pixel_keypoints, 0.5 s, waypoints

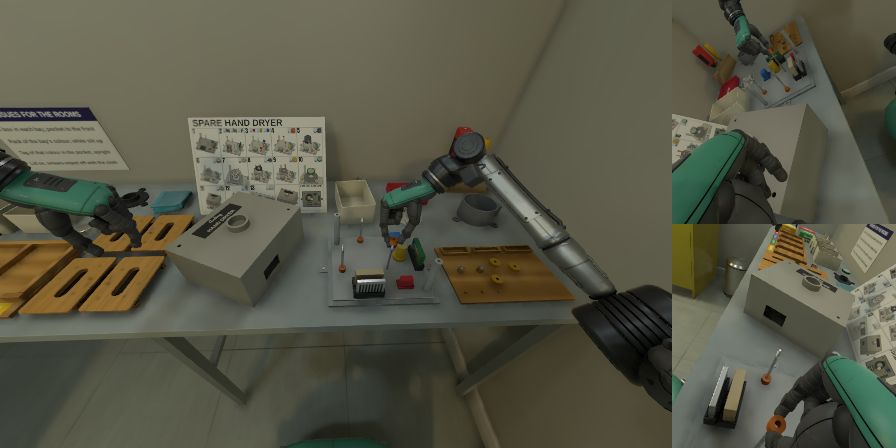R 128 30 502, -8 90 43, -98 -16 15, 6, tips 15 31 124, 16 58 126, 6 45 65, -10 42 58, -21 41 52. L -379 37 384, 0 75 66, -95 20 -23, 26, tips 15 -19 124, 15 -75 125, 7 -43 74, -10 -40 66, -21 -39 59. Base. Camera 478, 0 -75 -66

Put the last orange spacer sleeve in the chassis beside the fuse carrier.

R566448515559525515551523513t501507498i501493498m500500500r500500499l500500499 L223440500262536498297526501t500500500i500500500m500500499r500500499l500500499 B500500500
